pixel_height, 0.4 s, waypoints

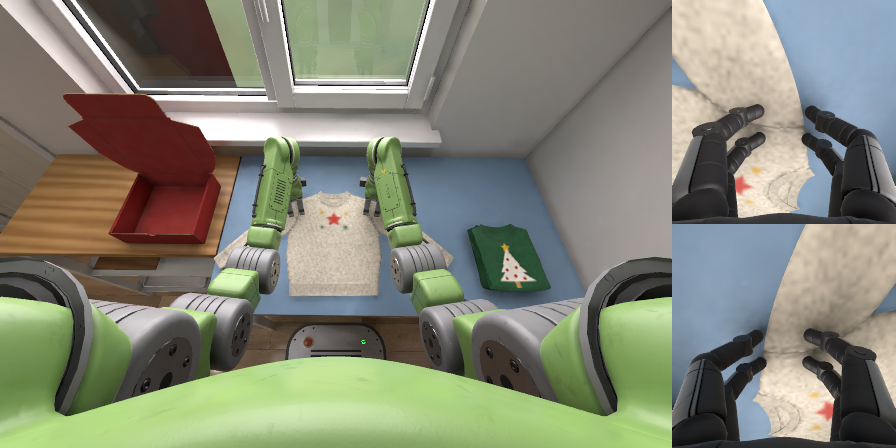R 127 730 464, 0 100 0, -17 0 -99, 44, tips 18 -30 146, 18 30 146, -18 30 146, -18 -30 147. L -141 729 463, 0 100 0, -18 0 98, 45, tips 18 31 147, 18 -30 147, -18 -30 147, -18 30 147. Base. Head 0 62. Camera 746, 0 88 47, 100 0 0

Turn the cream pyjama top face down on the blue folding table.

R371204013500499500501t500500500i500500500m500500500r500500500 L295204014500501500501t500500500i500500500m500500500r500500500 B500500501
